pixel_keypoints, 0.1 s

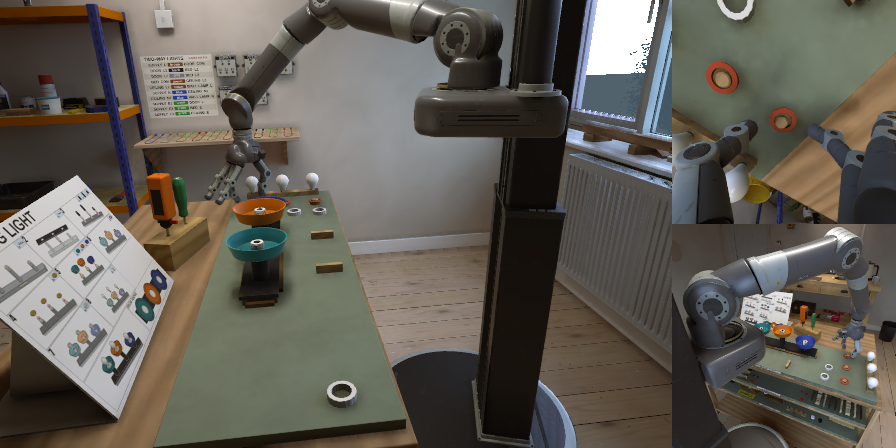R -281 -100 1433, 3 93 35, -73 26 -63, 68, tips 0 -48 176, 30 121 160, 0 43 178, -30 125 157. Base. Camera 476, -3 -93 -35

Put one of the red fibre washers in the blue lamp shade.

R410408505422459501405466510t500512500i500504497m500488500r500500500 B500500500
